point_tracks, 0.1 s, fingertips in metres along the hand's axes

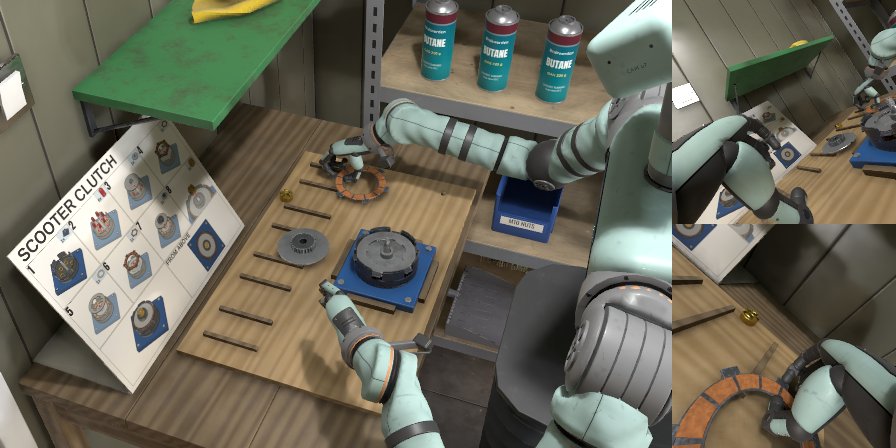R 4 -94 1603, -20 75 63, -92 -36 15, 9, tips 14 23 91, 15 54 92, 6 37 56. L 2 139 1212, -15 13 98, 55 84 -2, 33, tips 13 -8 92, 13 -70 92, 6 -37 62. Base. Camera 1043, 0 -73 -68
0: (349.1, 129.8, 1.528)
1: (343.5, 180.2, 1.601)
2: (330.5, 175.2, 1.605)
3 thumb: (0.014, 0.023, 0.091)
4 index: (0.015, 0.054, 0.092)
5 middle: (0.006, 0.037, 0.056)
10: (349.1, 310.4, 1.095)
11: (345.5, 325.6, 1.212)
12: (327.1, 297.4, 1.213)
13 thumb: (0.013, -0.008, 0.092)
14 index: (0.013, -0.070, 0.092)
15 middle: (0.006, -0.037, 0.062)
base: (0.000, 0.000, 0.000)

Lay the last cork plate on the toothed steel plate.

0: (348.9, 125.4, 1.521)
1: (341.3, 175.4, 1.595)
2: (332.4, 172.0, 1.598)
3 thumb: (0.015, 0.027, 0.089)
4 index: (0.015, 0.050, 0.090)
5 middle: (0.006, 0.037, 0.057)
10: (349.1, 310.4, 1.094)
11: (345.6, 325.7, 1.212)
12: (327.1, 297.4, 1.213)
13 thumb: (0.013, -0.007, 0.092)
